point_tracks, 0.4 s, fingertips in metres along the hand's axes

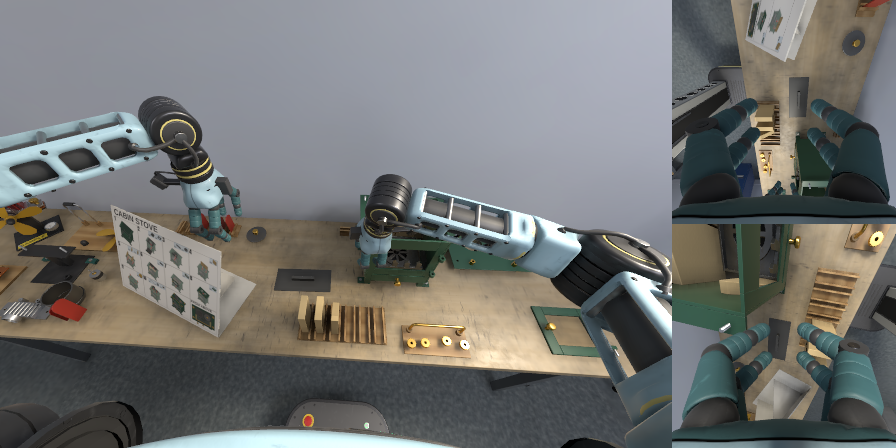R 76 68 592, -5 48 88, 9 88 -47, 27, tips 18 -22 131, 19 22 131, -19 22 131, -19 -22 131. L -244 -3 524, 0 64 77, 6 -76 64, 55, tips 18 36 131, 19 -35 131, -19 -36 131, -19 36 131. Base. Camera 787, 0 -64 -77
0: (375.6, 228.2, 0.487)
1: (364.6, 241.8, 0.603)
2: (367.5, 259.8, 0.581)
3 thumb: (0.018, -0.022, 0.131)
4 index: (0.019, 0.022, 0.131)
5 middle: (-0.019, 0.022, 0.131)
6 ring: (-0.019, -0.022, 0.131)
10: (199.3, 178.6, 0.433)
11: (228.9, 209.3, 0.548)
12: (216.4, 235.5, 0.500)
13 thumb: (0.018, 0.036, 0.131)
14 index: (0.019, -0.035, 0.131)
15 middle: (-0.019, -0.036, 0.131)
16 ring: (-0.019, 0.036, 0.131)
base: (0.000, 0.000, 0.000)

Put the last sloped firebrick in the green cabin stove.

0: (352.9, 246.9, 0.489)
1: (356.0, 261.1, 0.601)
2: (346.6, 276.8, 0.580)
4 index: (0.019, 0.021, 0.131)
10: (199.3, 178.7, 0.433)
11: (228.9, 209.4, 0.548)
12: (216.5, 235.4, 0.501)
13 thumb: (0.018, 0.035, 0.131)
